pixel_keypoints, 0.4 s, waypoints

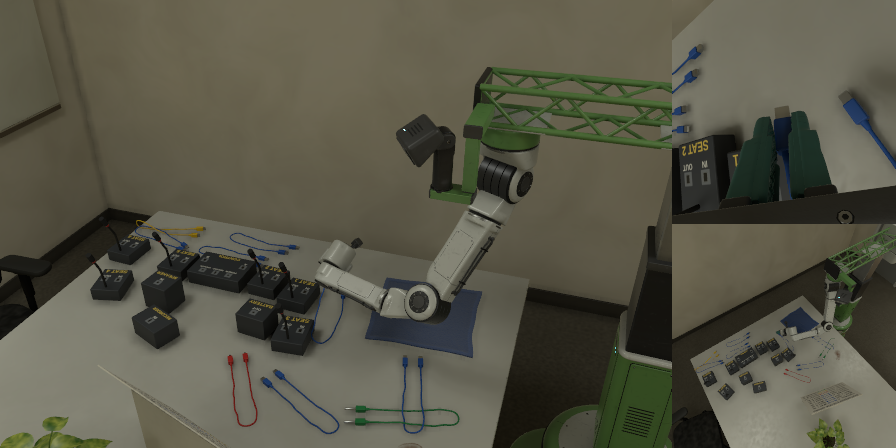R -10 147 2084, -10 25 96, 81 59 -7, 14. Base. Camera 1314, -3 -86 -51

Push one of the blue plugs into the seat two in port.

R498538505490554502492562501
